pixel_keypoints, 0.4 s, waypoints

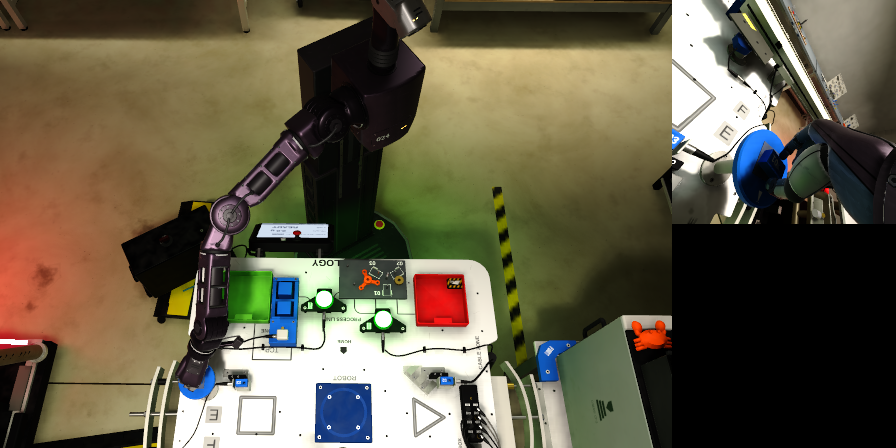R -359 386 1339, -33 35 88, -24 87 -44, 16, tips 13 19 105, 13 59 105, 5 36 62, -8 34 56, -18 33 50. Base. Camera 1523, 0 -46 -89

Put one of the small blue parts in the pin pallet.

R364717501360718499357733502t500507500i500493500m501500500r500500500l500500500 B500500500
